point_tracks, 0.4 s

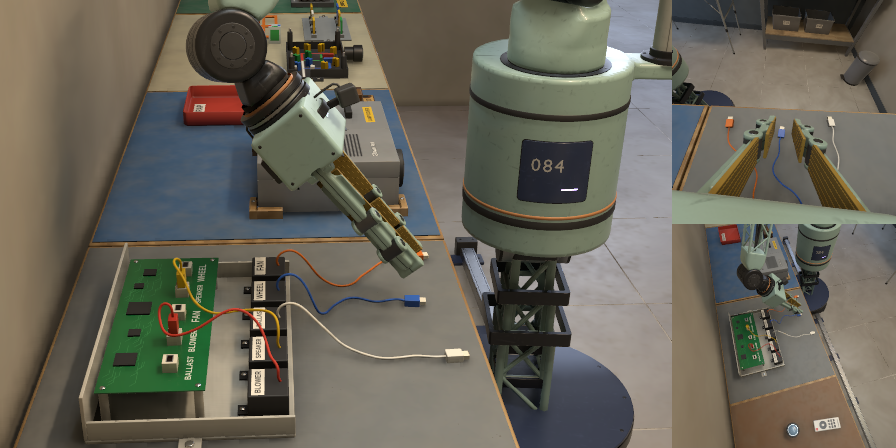R 84 32 1240, 63 71 31, -5 43 -90, 34. Base. Camera 648, 1 -90 -43
0: (341.8, 180.4, 1.202)
1: (400.5, 238.8, 1.264)
2: (401.2, 258.0, 1.215)
base: (0.000, 0.000, 0.000)

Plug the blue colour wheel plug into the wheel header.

0: (338.9, 206.4, 1.221)
1: (403.5, 258.3, 1.278)
2: (403.8, 278.0, 1.229)
